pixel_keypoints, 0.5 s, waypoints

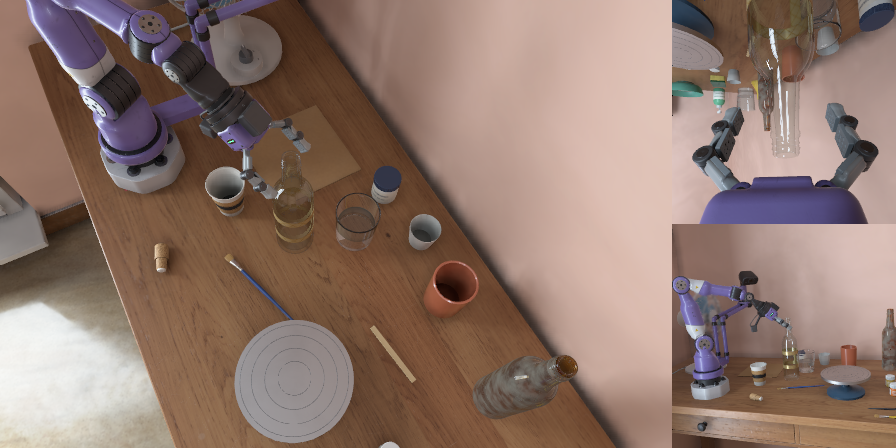R -67 -76 739, 62 63 47, 48 -78 41, 82. Camera 1605, 5 -45 -89

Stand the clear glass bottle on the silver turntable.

R399336502446446514465404489
